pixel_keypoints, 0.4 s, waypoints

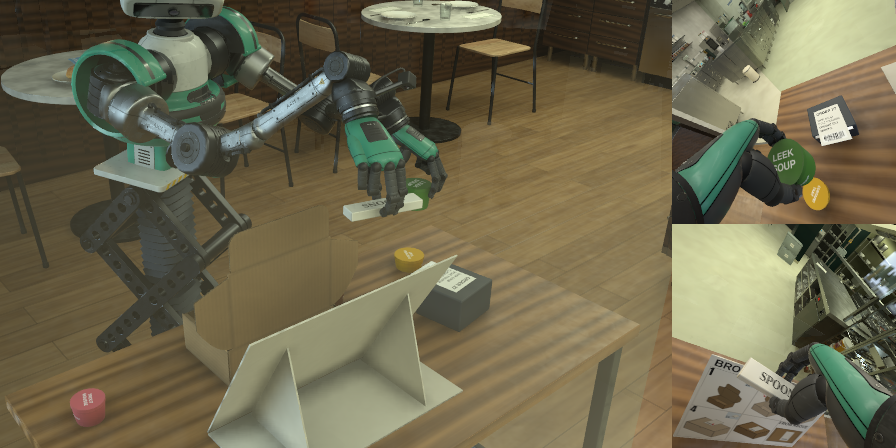R 76 -33 1226, 0 89 45, 42 40 -81, 26, tips 16 23 125, 25 64 126, 6 65 125, -10 43 56, -22 42 51. L 176 -78 1663, -1 89 45, -93 -18 33, 57, tips 15 -9 125, 24 -81 125, 5 -79 126, -10 -43 56, -22 -42 51. Base. Camera 888, 0 -90 -44

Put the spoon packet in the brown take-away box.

R548361500541462495551473505t503518495i498488496m500494498r500499500l501499501 L583367500566441499593449502t503480498i499511499m500509499r500501500l501500500 B443440455
